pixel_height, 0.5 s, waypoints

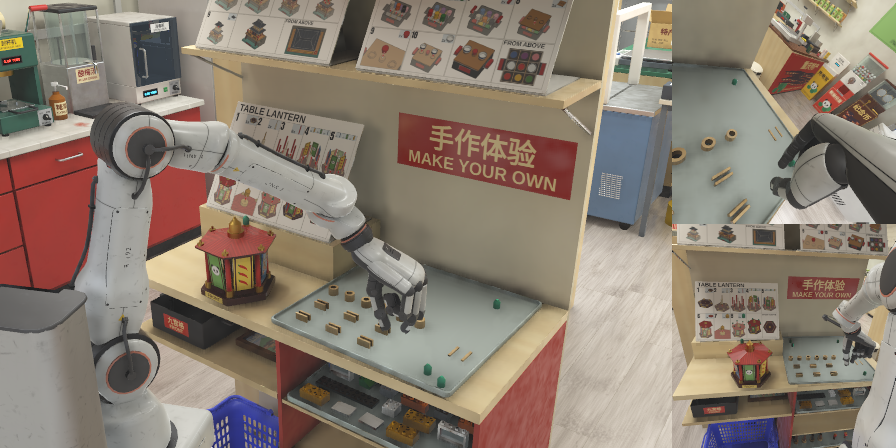R 119 748 1241, -2 100 -1, 98 2 -20, 6, tips 22 46 177, 22 86 178, 9 62 106, -14 57 94, -30 56 85. Base. Camera 831, 0 39 92, 100 0 0

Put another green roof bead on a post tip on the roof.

R426349058500503499501t500500500i500500500m500500500r500500500l500500500 B500500500
